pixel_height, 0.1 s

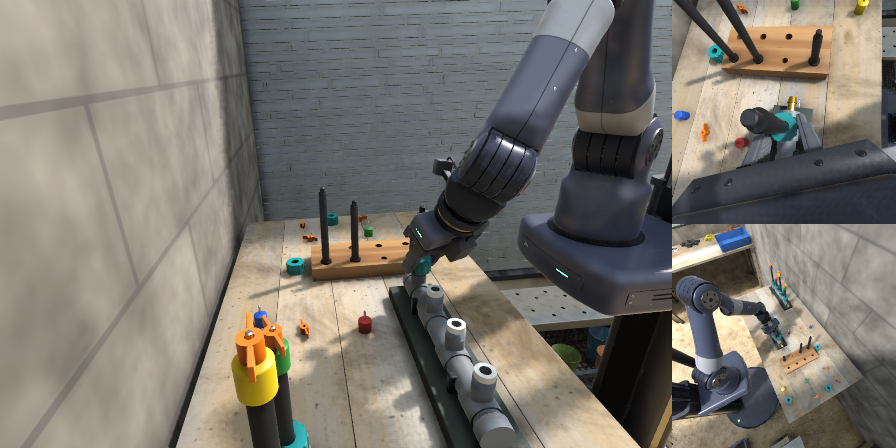R 128 304 545, -26 83 49, 89 0 46, 37. Base. Camera 401, -1 39 92, 100 4 0

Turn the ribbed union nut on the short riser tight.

R418260097500540500492 B500500500
